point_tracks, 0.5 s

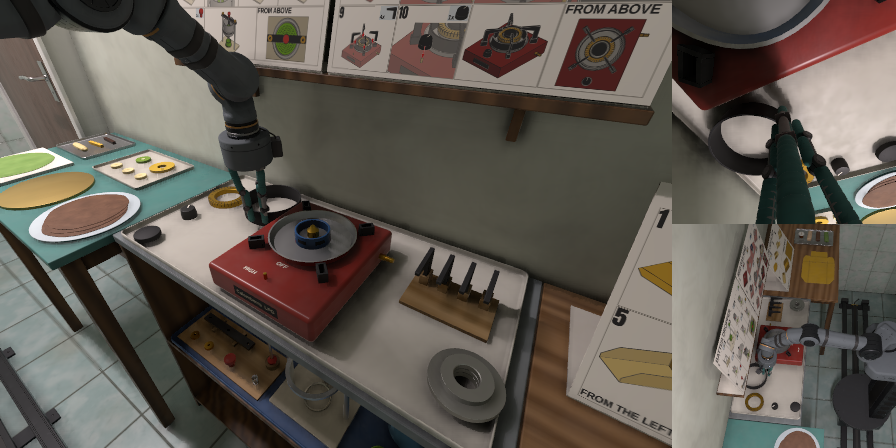R -181 -23 740, 1 79 61, -24 59 -77, 24. Base. Camera 434, 0 -83 -56
0: (249.8, 167.8, 0.667)
1: (262.7, 208.1, 0.757)
2: (254.9, 218.6, 0.723)
base: (0.000, 0.000, 0.000)

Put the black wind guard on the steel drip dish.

0: (249.8, 169.0, 0.669)
1: (260.7, 211.7, 0.750)
2: (257.1, 216.5, 0.734)
